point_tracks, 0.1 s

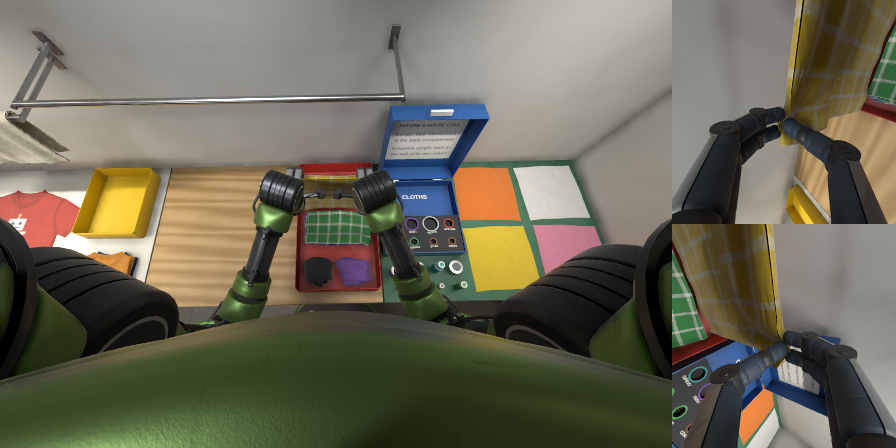R 78 -133 777, 0 -56 83, -1 -83 -56, 0, tips 0 -5 142, 12 7 145, -12 8 145. L -112 -132 777, 0 -55 83, 1 83 55, 0, tips 0 7 142, 12 -7 144, -12 -9 145. Base. Head 0 69. Camera 1015, 0 -36 -93
0: (365.7, 197.0, 0.677)
1: (361.5, 180.7, 0.782)
2: (361.9, 174.4, 0.771)
3: (0.000, -0.005, 0.142)
4: (0.012, 0.007, 0.145)
5: (-0.012, 0.008, 0.145)
10: (291.3, 197.2, 0.677)
11: (297.1, 181.0, 0.782)
12: (296.5, 174.6, 0.771)
13: (0.000, 0.007, 0.142)
14: (0.012, -0.007, 0.144)
15: (-0.012, -0.009, 0.145)
base: (0.000, 0.000, 0.000)
head: (0.000, 1.199)

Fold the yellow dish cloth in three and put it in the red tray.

0: (364.7, 197.1, 0.677)
1: (360.8, 180.7, 0.782)
2: (361.1, 174.4, 0.771)
3: (0.000, 0.006, 0.137)
4: (0.012, -0.003, 0.141)
5: (-0.012, -0.003, 0.140)
10: (290.2, 197.3, 0.677)
11: (296.2, 181.2, 0.782)
12: (295.6, 174.7, 0.771)
13: (0.000, -0.003, 0.137)
14: (0.012, 0.001, 0.140)
15: (-0.012, 0.002, 0.140)
base: (0.003, -0.009, 0.000)
head: (0.002, 1.197)
